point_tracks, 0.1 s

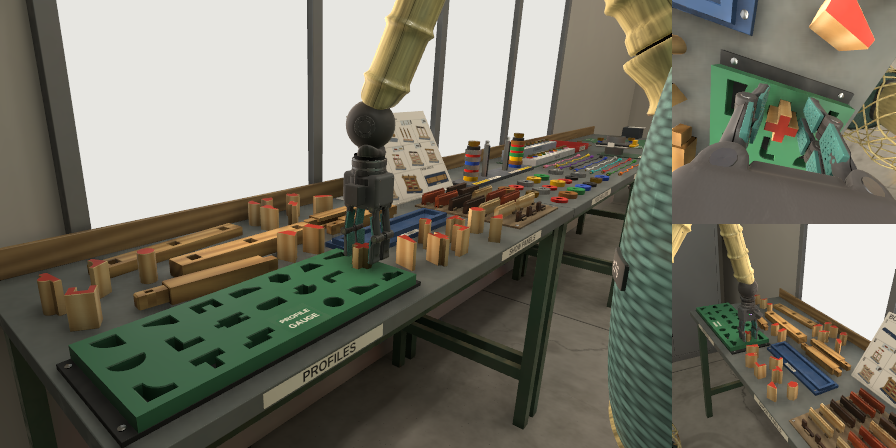R 58 46 876, -1 96 29, 74 20 -64, 47. Base. Camera 354, 1 -96 -29
0: (367.4, 185.5, 0.841)
1: (352.0, 243.1, 0.898)
2: (379.5, 251.5, 0.855)
base: (0.000, 0.000, 0.000)

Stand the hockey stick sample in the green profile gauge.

0: (368.1, 183.0, 0.839)
1: (352.6, 240.8, 0.896)
2: (380.1, 249.1, 0.853)
